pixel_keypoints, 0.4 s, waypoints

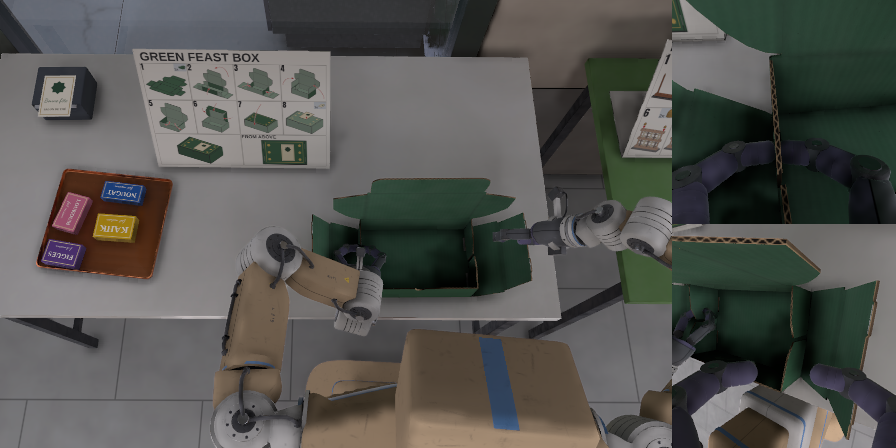R 354 33 1188, -50 13 85, 86 10 49, 39, tips 0 -28 130, 0 28 131. L 60 50 1328, 11 -56 82, 99 7 -8, 0, tips 0 2 128, 0 -13 128. Base. Camera 1297, 1 -34 -94

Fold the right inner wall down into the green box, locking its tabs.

R761530580698535547707537555t500500500i500499500 L522583505531534504520533504t500486490i500524485 B500500500
